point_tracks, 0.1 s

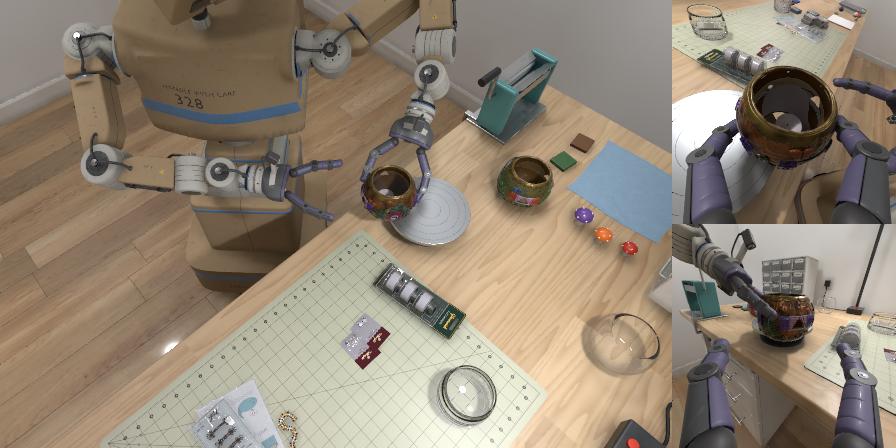R -9 -75 942, 99 13 -4, -13 83 -54, 126, tips 0 -73 147, 0 72 148. L 121 -80 932, -34 94 4, -94 -34 -4, 103, tips 0 63 146, 0 -56 147. Camera 836, 0 -54 -84
0: (275.5, 181.0, 0.947)
1: (335.1, 162.2, 0.981)
2: (325.8, 216.2, 0.903)
3: (0.000, -0.073, 0.147)
4: (0.000, 0.072, 0.148)
10: (411.8, 131.5, 0.926)
11: (364.8, 175.1, 0.929)
12: (419.1, 195.1, 0.934)
13: (0.000, 0.063, 0.146)
14: (0.000, -0.056, 0.147)

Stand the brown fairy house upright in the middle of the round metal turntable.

0: (268.8, 180.0, 0.945)
1: (328.7, 161.1, 0.980)
2: (319.0, 215.2, 0.902)
3: (0.000, -0.075, 0.146)
4: (0.000, 0.074, 0.147)
10: (418.4, 130.6, 0.927)
11: (379.3, 179.3, 0.927)
12: (428.0, 192.3, 0.936)
13: (0.000, 0.045, 0.149)
14: (0.000, -0.032, 0.147)
